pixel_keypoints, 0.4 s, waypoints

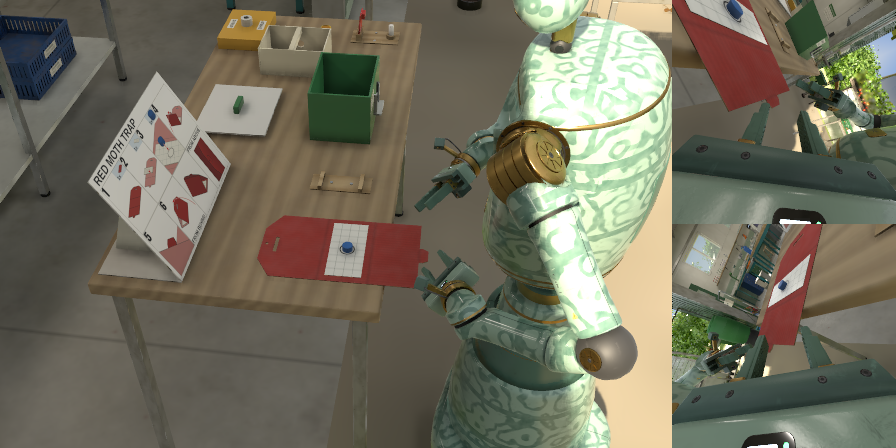R 207 -45 1782, -71 64 -27, -30 6 95, 47. L 211 86 1634, -21 -43 88, 64 -74 -21, 40. Base. Camera 1201, -2 -74 -67

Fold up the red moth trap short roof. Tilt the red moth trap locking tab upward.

R623426499594470498582475498 L616602500607543499588574500 B500500500
